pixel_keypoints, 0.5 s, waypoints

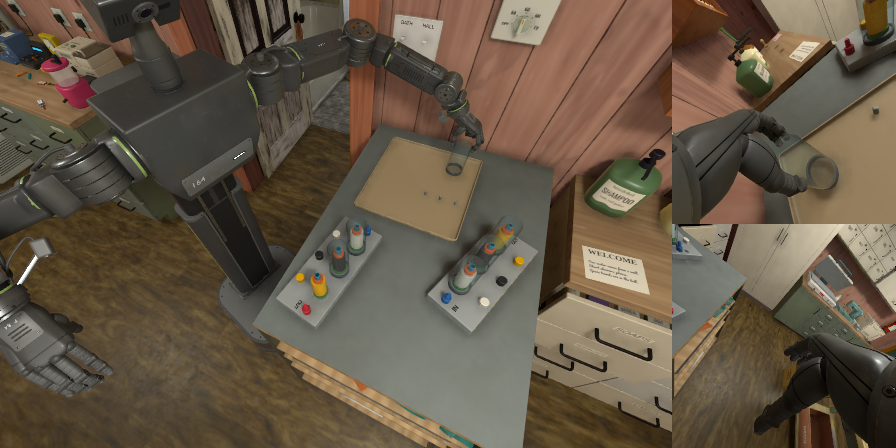R -381 194 466, 4 58 82, 75 53 -41, 81, tips 13 -10 103, 18 89 104, 3 90 105, -11 90 102, -24 88 86. L 417 -253 982, 4 58 81, -93 -28 25, 50, tips 13 -5 105, 20 -68 106, 5 -68 105, -8 -34 53, -18 -33 48. Base. Camera 1651, -4 -58 -81

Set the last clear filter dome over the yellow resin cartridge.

R185651500241653500268721500t500500500 L640299374617352388636360387t501476497i499513498m500513497r500500498l500500498 B500500500
